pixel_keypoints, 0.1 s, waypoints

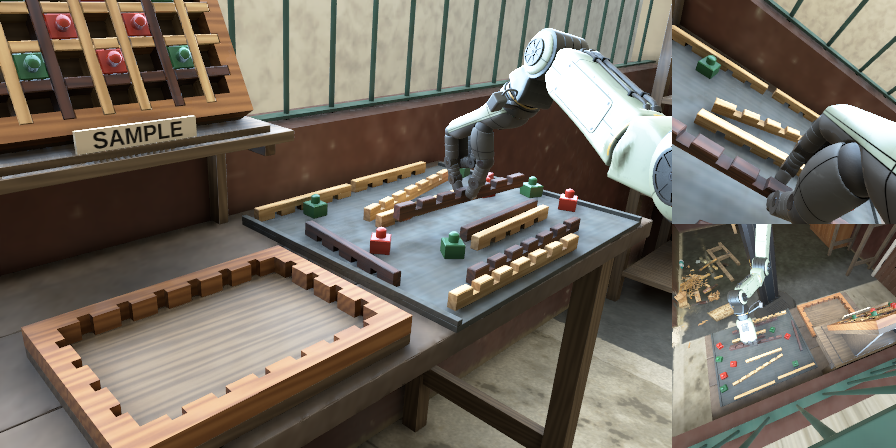R 223 -65 1021, -4 92 39, -54 -34 77, 0, tips 19 42 149, 21 70 150, 8 52 79, -13 49 71. Base. Camera 393, 3 -93 -37

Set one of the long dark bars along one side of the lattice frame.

R581338393574451407567446404t501508498i501492498m500502497r499503496
